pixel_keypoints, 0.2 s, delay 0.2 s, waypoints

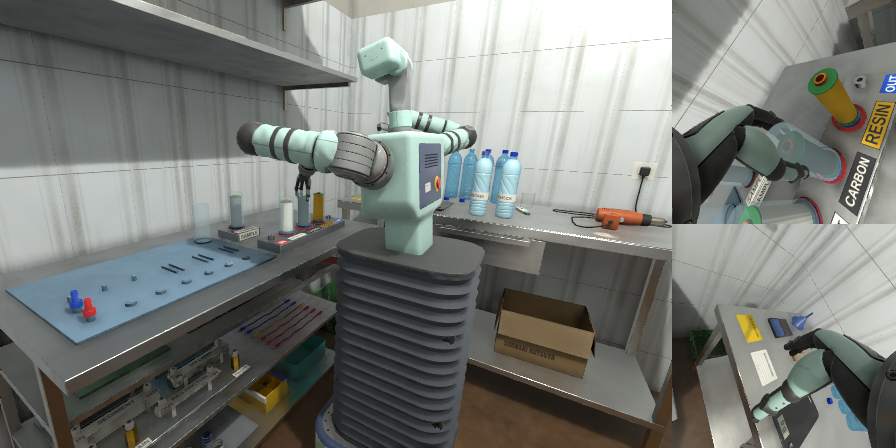R 243 -314 1490, -3 96 27, 2 -27 96, 81, tips 13 -10 103, 18 89 104, 3 90 105. L -129 -106 1271, -3 96 27, 54 24 -81, 50, tips 13 -7 105, 20 -70 106, 5 -70 105. Base. Camera 393, 3 -96 -26

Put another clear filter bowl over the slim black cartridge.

R553358500553399500550397500 L467413501469461504465457497t501469494i499516498m500516496 B500500500
